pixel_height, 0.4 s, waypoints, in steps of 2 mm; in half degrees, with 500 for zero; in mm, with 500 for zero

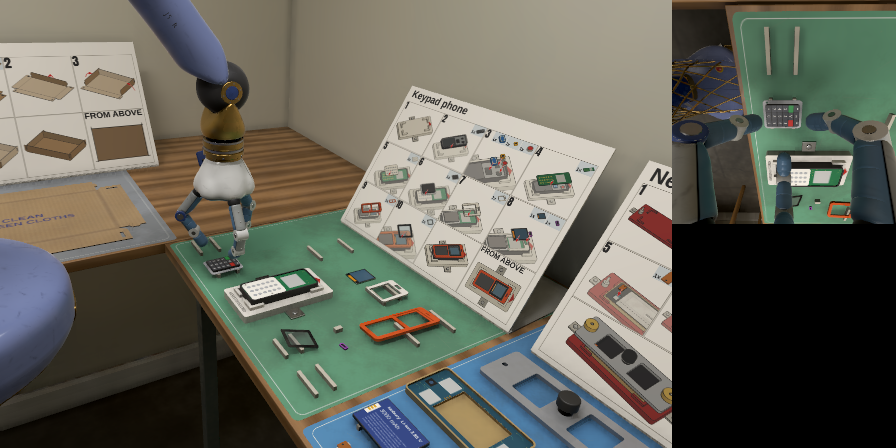R -151 423 772, -1 100 0, 100 1 4, 55, tips 0 -35 139, 31 18 140, -31 18 140. Camera 1293, 3 44 90, 100 -7 0

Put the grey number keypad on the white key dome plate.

R221248427501499500501t500499500i500500498m500500497
